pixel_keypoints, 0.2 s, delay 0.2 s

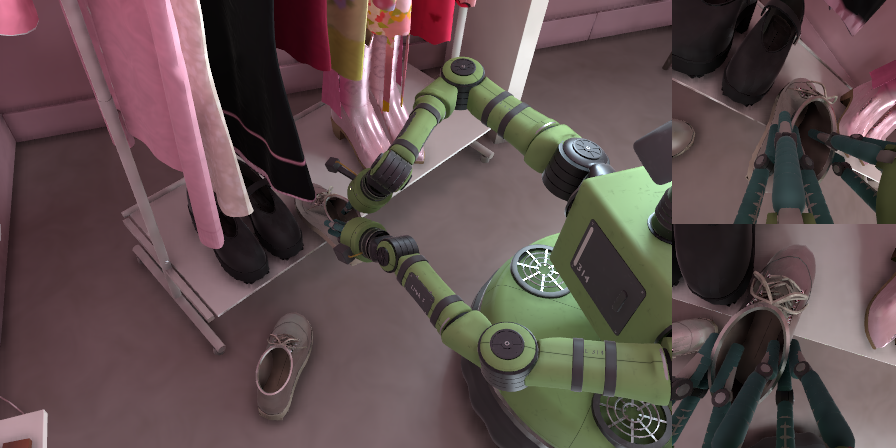R 32 -34 1366, -31 28 91, 2 -95 30, 12. L -6 5 1331, -53 -22 82, 6 -97 -23, 11. Camera 1294, 0 -64 -77

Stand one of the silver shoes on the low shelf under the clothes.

R534456508513488508514475506 L527527508497499508496512506
